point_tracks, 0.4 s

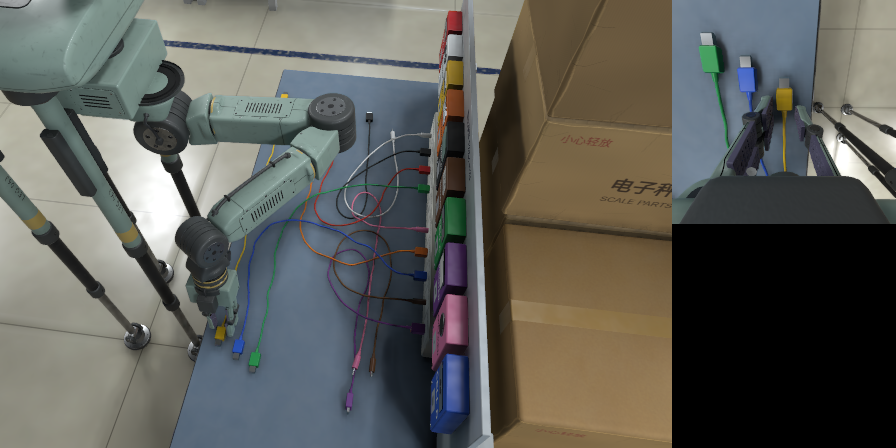R -236 203 1016, -2 70 71, -99 -11 7, 28. Base. Camera 975, 0 -57 -82
0: (212.3, 285.4, 0.931)
1: (232.5, 322.1, 1.014)
2: (210.0, 319.2, 1.018)
base: (0.000, 0.000, 0.000)

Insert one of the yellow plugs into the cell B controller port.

0: (212.5, 285.6, 0.932)
1: (226.0, 321.5, 1.016)
2: (216.6, 320.2, 1.018)
